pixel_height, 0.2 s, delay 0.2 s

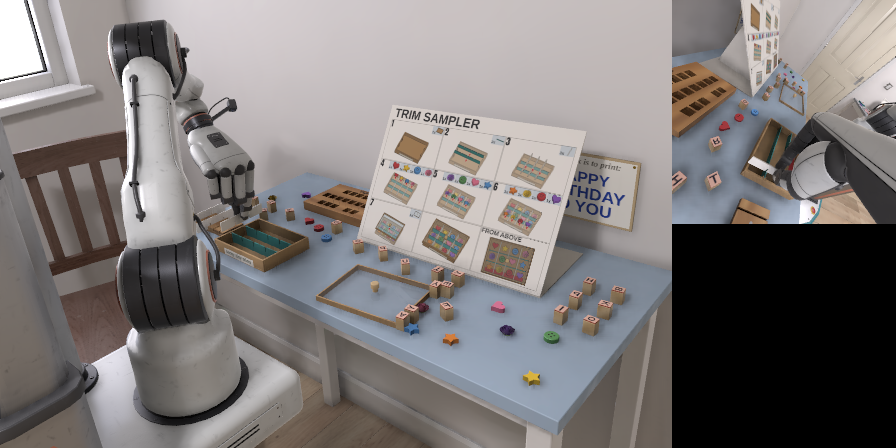R -260 551 1255, 0 100 -3, 66 -3 -75, 0, tips 22 57 176, 24 75 178, 9 63 89, -14 60 80, -31 59 72. Base. Camera 623, -4 43 90, 100 8 0

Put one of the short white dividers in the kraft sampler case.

R261219075492501498500t501509497i501492496m500501499r499502499l500500500 B500500500
